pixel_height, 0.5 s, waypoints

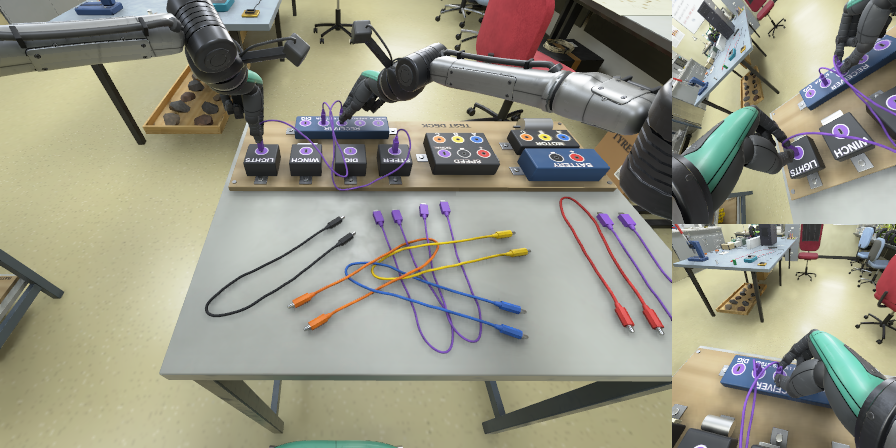R 18 344 593, -58 81 9, 12 -2 99, 1, tips 14 36 124, 16 59 126, 7 45 63, -10 43 56, -22 42 51. L -142 315 481, -2 100 0, 6 0 -100, 0, tips 15 -36 124, 17 -55 125, 6 -43 74, -10 -40 66, -21 -39 59. Base. Head 0 40. Camera 401, 0 77 64, 100 0 0

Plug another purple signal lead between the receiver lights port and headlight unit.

R343114053500500500499t501517494i503483493m500500500r500500500l501499500 L258135078500500500501t502483494i503515493m500500496r500500496l501500496 B500500500 E501500
